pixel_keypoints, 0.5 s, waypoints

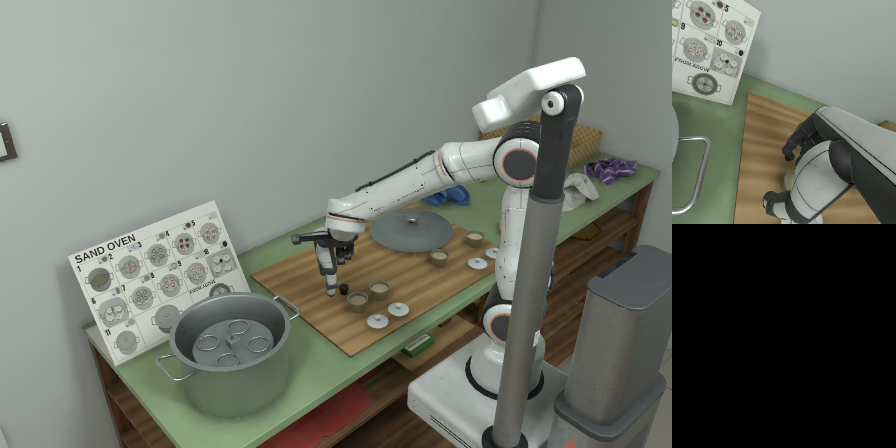R -23 141 1604, 1 86 50, -21 -49 85, 44, tips 22 21 177, 21 112 178, 9 62 106, -14 57 94, -30 55 84. Base. Camera 1110, -2 -86 -51

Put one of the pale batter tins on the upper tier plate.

R521536561522600562521582557t500500500i500500500m501500500r500500500l501500500 B500500500
